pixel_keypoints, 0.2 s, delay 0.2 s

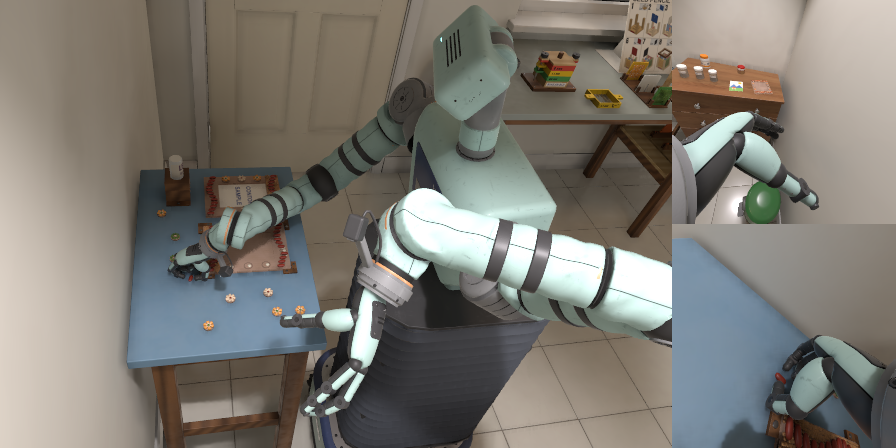R -333 126 1263, -14 70 70, -99 -15 -4, 10, tips 15 24 90, 15 56 91, 6 36 62. L -41 154 611, -89 39 22, -28 -87 41, 81, tips 13 10 103, 18 -89 104, 3 -89 105. Base. Camera 1023, 13 -70 -71

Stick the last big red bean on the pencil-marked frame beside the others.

R352530503360584503350581503t500504500i500495500m500500500 L561649500451642500474774500
